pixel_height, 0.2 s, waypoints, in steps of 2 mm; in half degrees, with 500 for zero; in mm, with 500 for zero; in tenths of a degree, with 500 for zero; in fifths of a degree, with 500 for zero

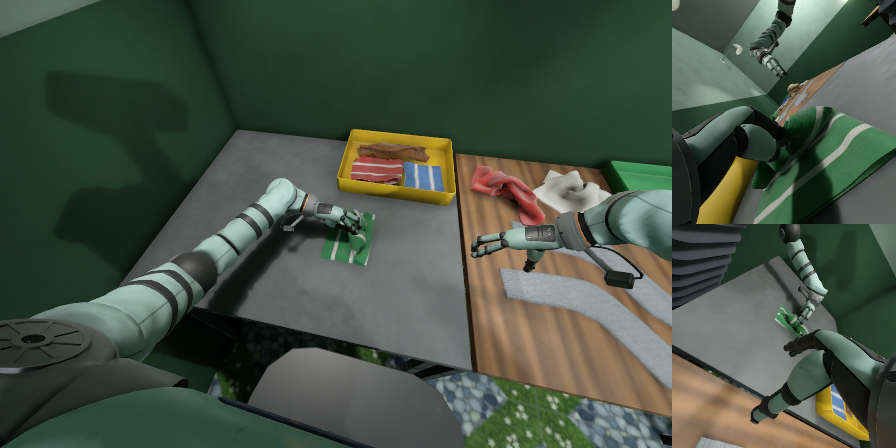R 326 460 231, 0 100 0, -92 0 39, 81, tips 13 -10 103, 18 89 104, 4 90 105. L 20 572 384, 53 84 -12, -82 54 18, 4, tips 14 -49 99, 17 -64 109, 3 -68 108. Base. Head 14 49. Camera 1382, -2 81 58, 100 3 0

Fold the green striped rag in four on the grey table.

Rt500500500i500500500m500500500 L347230405500500500499t501495497i500495500m500493499 B500500500 E499500
